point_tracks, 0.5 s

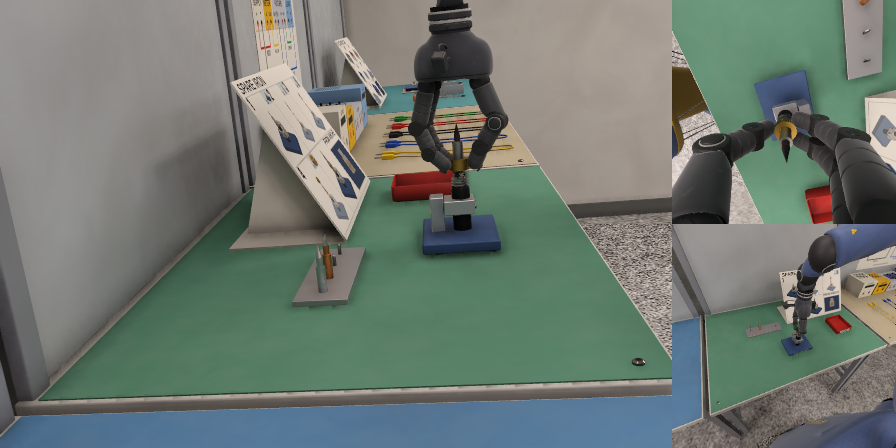R 180 -99 1078, 11 96 26, -90 -2 44, 21, tips 0 -23 177, 15 19 177, -15 22 178. Base. Camera 337, -11 -96 -26
0: (452.6, 71.6, 1.047)
1: (472.2, 154.7, 1.069)
2: (444.6, 155.3, 1.087)
3: (0.000, -0.023, 0.177)
4: (0.015, 0.019, 0.177)
5: (-0.015, 0.022, 0.178)
base: (0.000, 0.000, 0.000)

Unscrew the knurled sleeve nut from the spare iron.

0: (452.2, 71.7, 1.046)
1: (465.8, 157.6, 1.053)
2: (450.2, 153.0, 1.100)
3: (0.000, -0.028, 0.177)
4: (0.015, 0.026, 0.177)
5: (-0.015, 0.026, 0.178)
